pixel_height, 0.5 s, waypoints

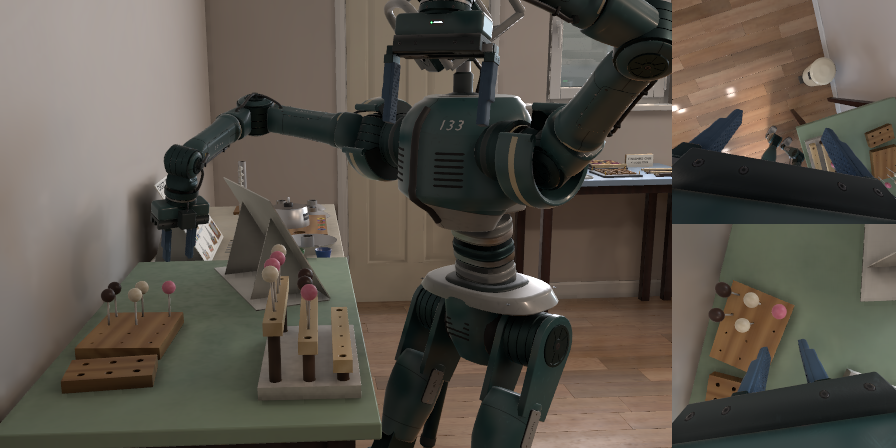R -342 383 1529, -15 96 21, 83 1 56, 40. L 121 59 918, -11 98 -18, -88 -1 47, 110. Base. Camera 567, 0 21 98, 100 2 0

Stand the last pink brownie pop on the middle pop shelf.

R163267138502505500500 L434114507500500500500 B499500500
